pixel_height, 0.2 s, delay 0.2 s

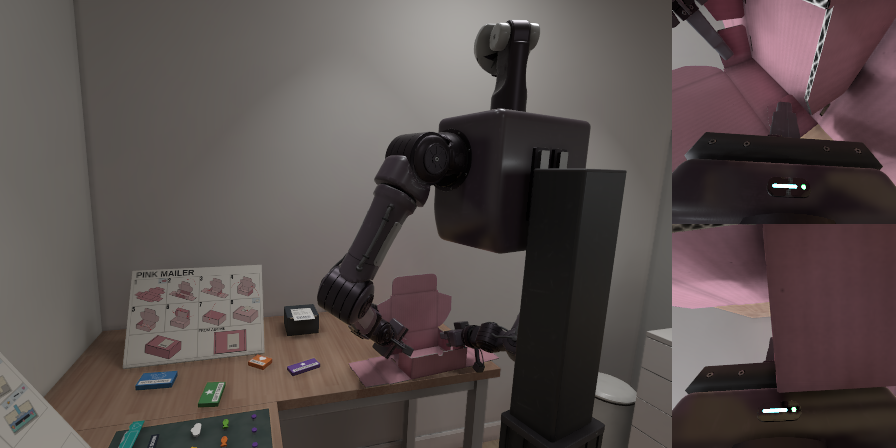R 383 544 1102, -33 40 85, -93 0 -36, 2. L 225 558 1056, 49 58 65, -60 77 -23, 0. Base. Camera 602, 0 15 99, 100 -2 0

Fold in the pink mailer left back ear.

R444335056502499500499 L399344043500500500501 B500500500
